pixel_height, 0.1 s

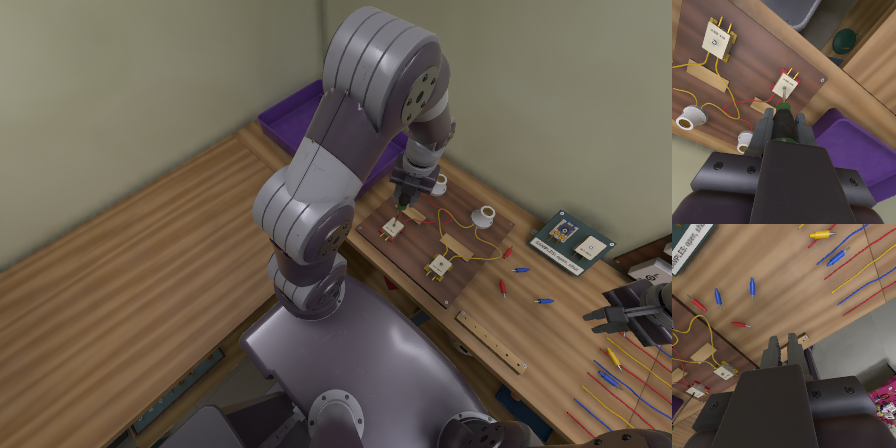R 523 577 93, 0 100 0, 31 0 -95, 14. L 173 578 391, 0 100 0, -92 0 38, 31. Base. Camera 749, 0 88 48, 100 0 0

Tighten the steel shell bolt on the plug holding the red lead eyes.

R597321172 L404197172500496500490 B500500500
